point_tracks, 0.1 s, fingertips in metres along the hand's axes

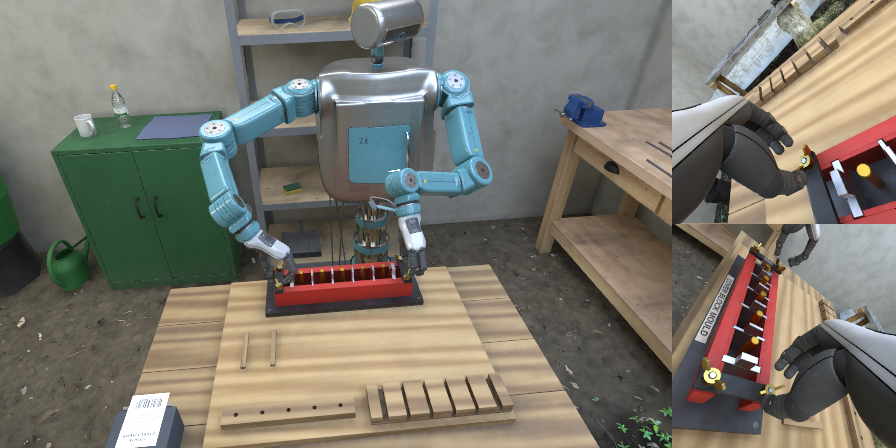R -150 133 1124, 3 83 56, 95 15 -27, 34, tips 15 22 124, 21 71 125, 4 71 126. L 196 112 1139, 3 83 56, -30 -52 80, 34, tips 15 -22 124, 21 -71 125, 4 -71 125. Base. Camera 1716, -3 -83 -56
0: (272.7, 236.6, 1.057)
1: (268.3, 272.0, 1.131)
2: (287.0, 275.7, 1.116)
3 thumb: (0.015, 0.022, 0.124)
4 index: (0.021, 0.071, 0.125)
5 middle: (0.004, 0.071, 0.126)
10: (411.6, 228.2, 1.072)
11: (404.4, 259.4, 1.160)
12: (413.2, 271.5, 1.118)
13 thumb: (0.015, -0.022, 0.124)
14 index: (0.021, -0.071, 0.125)
15 middle: (0.004, -0.071, 0.125)
base: (0.000, 0.000, 0.000)

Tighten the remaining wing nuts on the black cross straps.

0: (272.7, 238.1, 1.060)
1: (269.5, 274.1, 1.131)
2: (285.9, 276.2, 1.122)
3 thumb: (0.015, 0.026, 0.124)
4 index: (0.021, 0.066, 0.125)
5 middle: (0.004, 0.065, 0.126)
10: (411.3, 232.5, 1.079)
11: (404.7, 263.9, 1.165)
12: (412.1, 274.5, 1.128)
13 thumb: (0.015, -0.025, 0.124)
14 index: (0.021, -0.066, 0.125)
15 middle: (0.004, -0.066, 0.125)
